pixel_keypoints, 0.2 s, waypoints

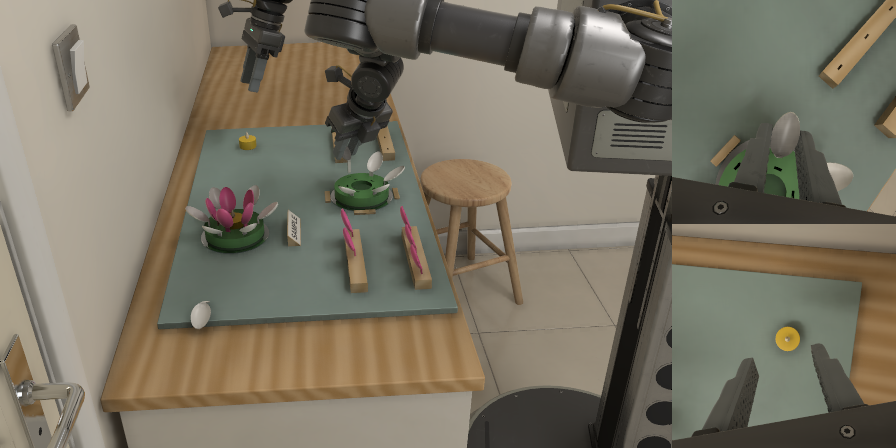R -182 -302 1524, -29 88 38, -38 -47 80, 49. L 18 -143 1384, -25 53 81, 84 -30 46, 23. Base. Camera 679, -3 -86 -51

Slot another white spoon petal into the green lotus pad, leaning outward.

R428204500 L526331502516388501500395503 B500500500
